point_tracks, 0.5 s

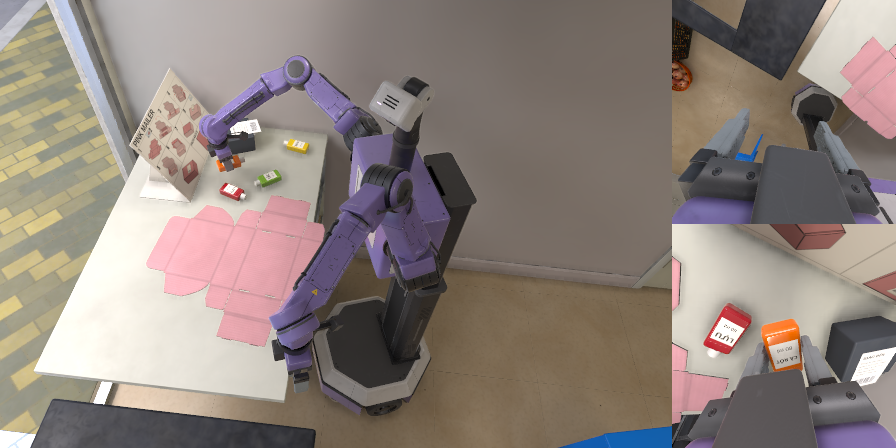R -401 -228 1807, 1 44 90, -41 -82 40, 48. L -86 305 1064, -5 61 79, -24 -78 59, 94. Base. Camera 1394, 5 -61 -79
0: (218.7, 142.1, 1.699)
1: (229.0, 168.2, 1.793)
2: (223.1, 154.2, 1.820)
10: (294.3, 340.3, 0.970)
11: (290.6, 339.6, 1.098)
12: (300.6, 389.2, 1.031)
base: (0.000, 0.000, 0.000)

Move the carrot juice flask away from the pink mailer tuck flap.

0: (218.2, 142.6, 1.696)
1: (228.4, 168.1, 1.791)
2: (222.9, 155.2, 1.816)
10: (295.5, 341.2, 0.969)
11: (291.5, 340.3, 1.098)
12: (301.6, 390.0, 1.031)
base: (0.000, 0.000, -0.073)
